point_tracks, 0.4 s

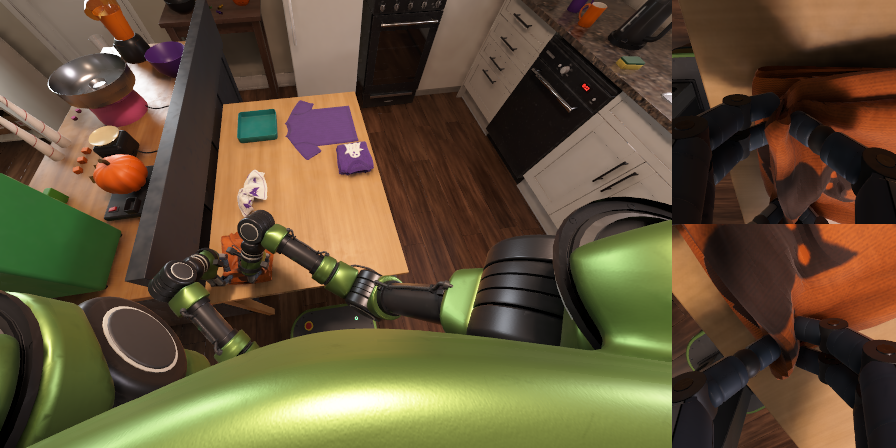R -259 154 766, -13 39 91, 31 -86 41, 5, tips 0 -10 142, 12 13 145, -12 12 145. L -370 167 760, 7 43 90, -2 -90 44, 4, tips 0 10 142, 12 -11 145, -12 -12 146. Base. Camera 822, 0 -44 -90
0: (251.8, 259.7, 0.657)
1: (257.5, 271.7, 0.761)
2: (260.8, 264.7, 0.771)
3: (0.000, -0.010, 0.142)
4: (0.012, 0.013, 0.145)
5: (-0.012, 0.012, 0.145)
10: (205.1, 262.5, 0.652)
11: (226.7, 268.7, 0.765)
12: (225.3, 275.8, 0.755)
13: (0.000, 0.010, 0.142)
14: (0.012, -0.011, 0.145)
15: (-0.012, -0.012, 0.146)
base: (0.000, 0.000, 0.000)

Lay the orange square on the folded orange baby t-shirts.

0: (251.8, 260.3, 0.654)
1: (255.7, 276.3, 0.753)
2: (262.6, 261.6, 0.775)
3: (0.000, -0.027, 0.147)
4: (0.012, 0.025, 0.148)
5: (-0.012, 0.022, 0.147)
10: (204.6, 262.0, 0.651)
11: (226.9, 265.4, 0.769)
12: (223.8, 280.6, 0.745)
13: (0.000, 0.026, 0.146)
14: (0.012, -0.022, 0.146)
15: (-0.012, -0.023, 0.146)
